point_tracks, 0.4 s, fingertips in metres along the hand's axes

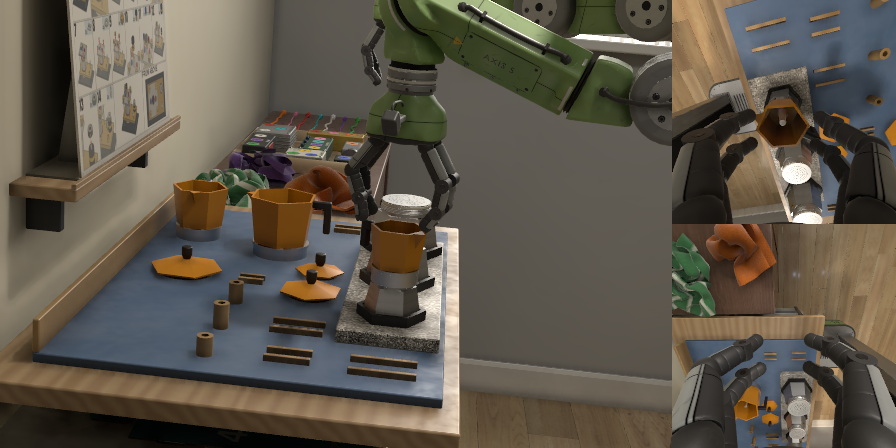R 101 -251 1876, -8 96 26, 99 10 -7, 45, tips 19 -30 147, 18 31 146, -18 30 147, -18 -30 146. L 76 -14 1337, -8 96 26, -94 -16 31, 64, tips 19 40 146, 18 -40 147, -18 -40 146, -18 40 147. Base. Camera 1329, 8 -96 -26
0: (400.6, 5.6, 1.845)
1: (375.3, 75.0, 1.878)
2: (413.1, 78.3, 1.874)
3 thumb: (0.019, -0.030, 0.147)
4 index: (0.018, 0.031, 0.146)
5 middle: (-0.018, 0.030, 0.147)
6 ring: (-0.018, -0.030, 0.146)
10: (407.2, 114.6, 1.306)
11: (365.2, 206.3, 1.350)
12: (430.6, 217.1, 1.324)
13 thumb: (0.019, 0.040, 0.146)
14 index: (0.018, -0.040, 0.147)
15 middle: (-0.018, -0.040, 0.146)
16 ring: (-0.018, 0.040, 0.147)
base: (0.000, 0.000, 0.000)

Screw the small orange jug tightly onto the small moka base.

4 index: (0.018, 0.030, 0.146)
5 middle: (-0.018, 0.031, 0.147)
10: (407.1, 114.6, 1.306)
11: (370.6, 214.6, 1.313)
12: (423.4, 208.7, 1.362)
14 index: (0.018, -0.039, 0.147)
16 ring: (-0.018, 0.040, 0.146)
